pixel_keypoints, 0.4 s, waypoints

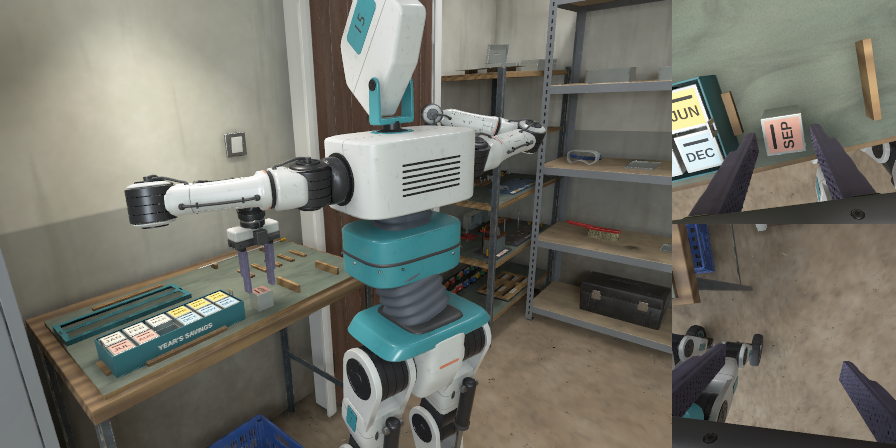R 313 -98 1449, 6 95 29, 85 -20 49, 128. L -205 160 1182, 6 95 29, 77 -23 60, 59. Base. Camera 566, -6 -95 -29

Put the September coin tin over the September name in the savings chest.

L419536506436591505411604506 B500500500
